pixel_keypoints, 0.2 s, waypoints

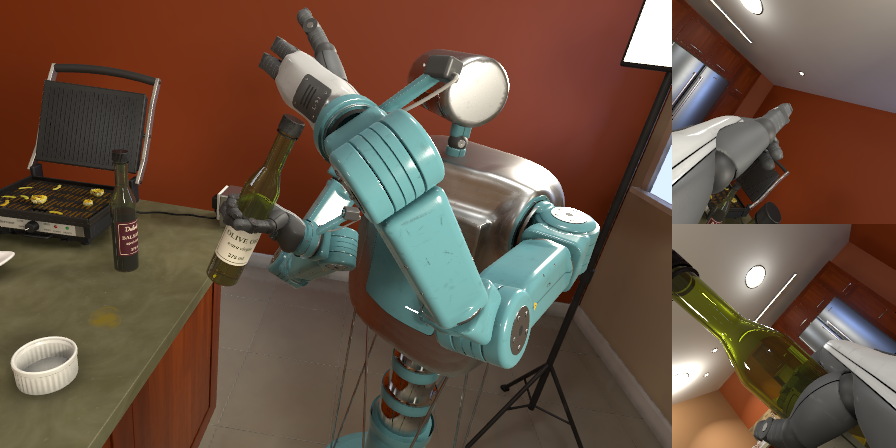R -152 -9 635, -44 10 -89, -75 -59 31, 0, tips 19 26 125, 20 44 109, 4 38 104. L -7 -166 519, 20 -30 94, 86 50 -2, 0, tips 64 -96 80, 23 -80 105, 5 -84 111. Camera 580, 14 -91 -39

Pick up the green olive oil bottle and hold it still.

R457472478420487472413477468t502524495i501485489m499489483 L462311536t500500500i500500501m500500500
